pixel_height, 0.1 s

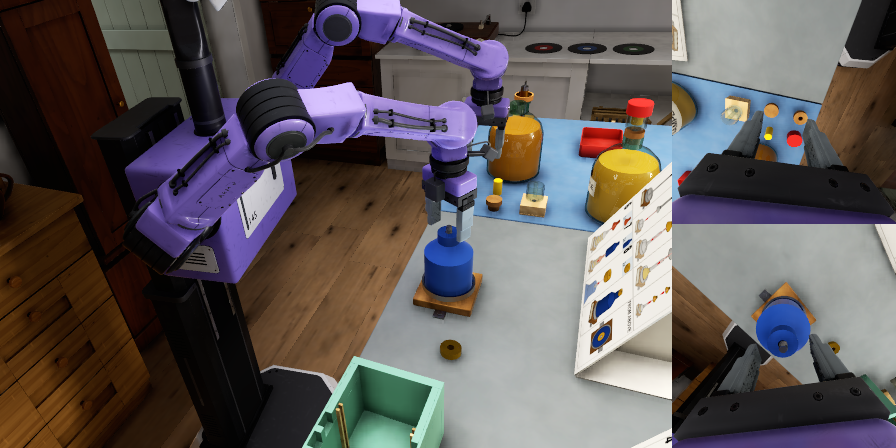R 155 592 848, 0 100 1, 57 0 -82, 69. L 285 576 1118, 0 100 0, -92 0 38, 57. Base. Camera 768, -6 55 83, 99 11 0

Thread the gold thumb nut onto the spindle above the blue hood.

R446220202500490500500 L483149192500500500500 B500500500
